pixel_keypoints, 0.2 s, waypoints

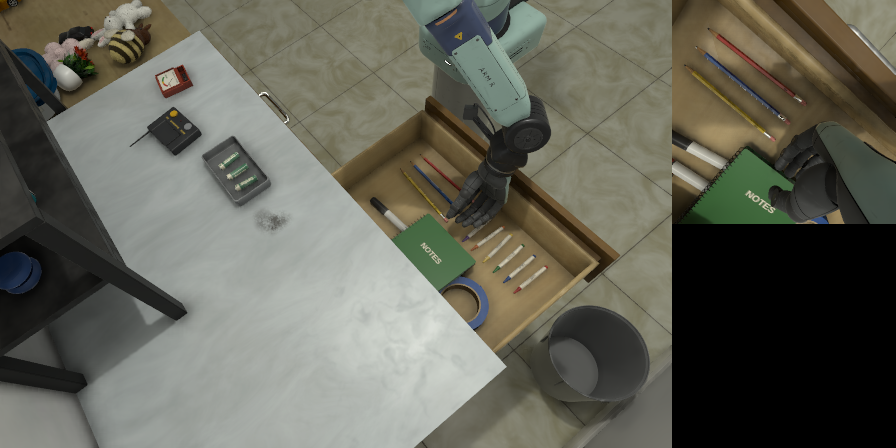R 244 -22 942, -60 73 33, 52 5 85, 18, tips 15 32 124, 21 65 125, 4 65 125, -12 66 122, -28 72 109. Camera 940, -12 -43 -89

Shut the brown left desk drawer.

R676384467630451462632455454t501505499i500494500m500497499r500497499l500495500
